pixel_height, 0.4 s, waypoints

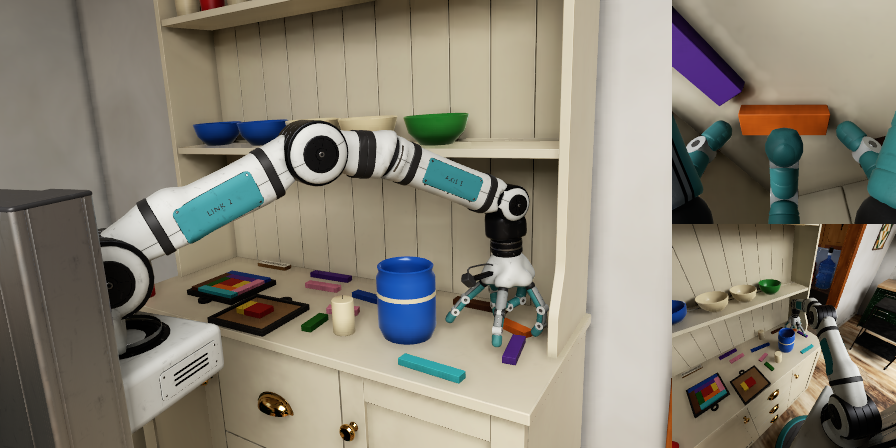R 323 467 1025, 5 100 2, 46 -4 89, 114, tips 0 -119 127, 111 -37 130, 32 44 147, 13 -17 93, -52 -17 147. Base. Camera 489, -1 23 97, 100 6 0

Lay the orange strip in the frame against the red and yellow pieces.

R508324017501500501501t500500501i500499500m498497500r500500500l504501500 B500499500
